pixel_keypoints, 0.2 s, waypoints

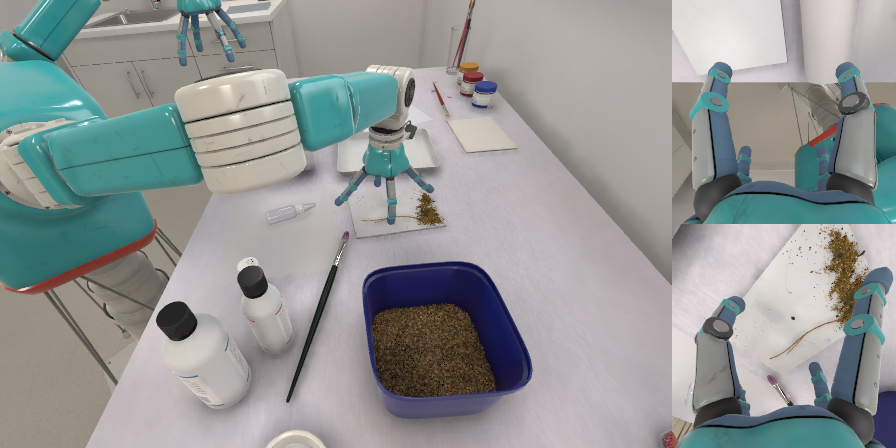R 96 -50 637, 8 73 68, 12 67 -73, 103, tips 0 -60 126, 92 0 112, 0 56 127, -91 0 113. L -272 -384 712, 8 73 68, 69 45 -57, 126, tips 0 73 123, 73 0 123, 0 -73 123, -73 0 123. Camera 444, -8 -73 -68

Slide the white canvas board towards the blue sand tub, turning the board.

R549381500539430512556497486t500489498i504500496m500516497r497500497 L357146500
